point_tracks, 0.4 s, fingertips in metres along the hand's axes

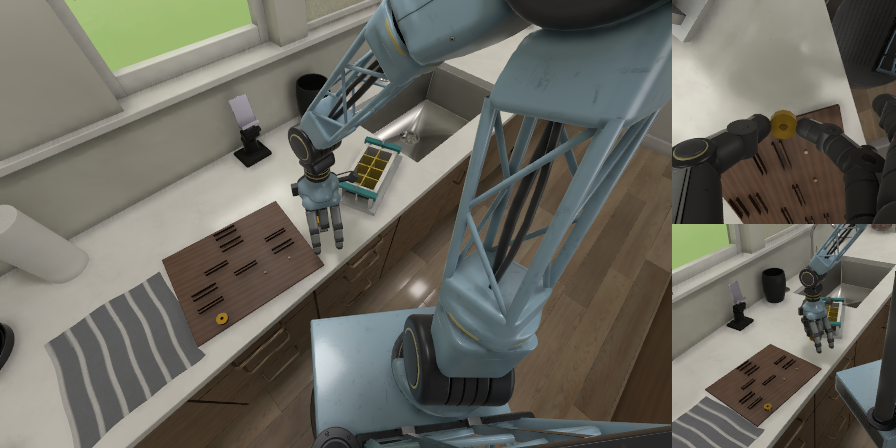R -45 -18 787, -1 55 83, 26 81 -53, 24, tips 0 -25 175, 30 94 176, 0 22 177, -30 94 177. Camera 1676, 0 -55 -83
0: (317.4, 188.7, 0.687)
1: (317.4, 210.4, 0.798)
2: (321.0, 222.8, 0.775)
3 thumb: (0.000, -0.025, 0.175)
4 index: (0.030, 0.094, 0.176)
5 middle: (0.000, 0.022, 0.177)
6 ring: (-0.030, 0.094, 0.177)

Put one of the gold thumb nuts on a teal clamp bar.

0: (339.8, 167.6, 0.721)
1: (337.0, 193.1, 0.829)
2: (341.0, 200.3, 0.814)
3 thumb: (0.000, -0.016, 0.173)
5 middle: (0.000, 0.007, 0.172)
